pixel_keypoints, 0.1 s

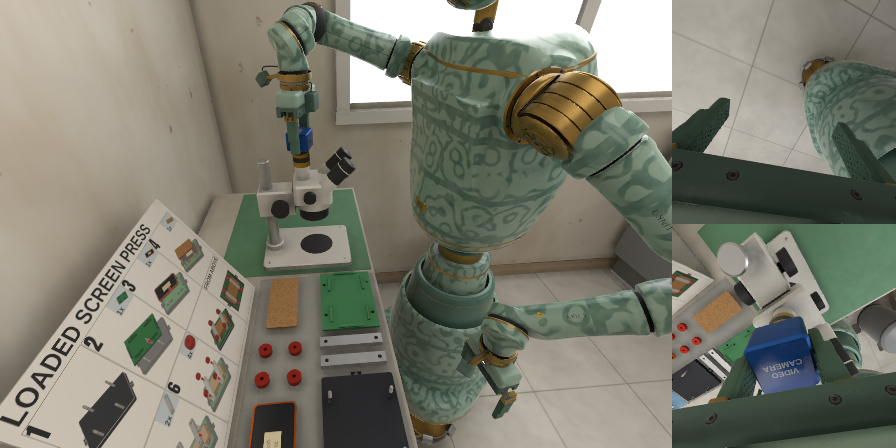R -81 -182 742, 2 83 56, 28 -54 79, 51. L 323 361 726, 2 82 57, -25 -55 80, 110. Base. Camera 1340, -2 -82 -57

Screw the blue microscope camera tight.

R459297502454386514473375490 L656692500 B500500500
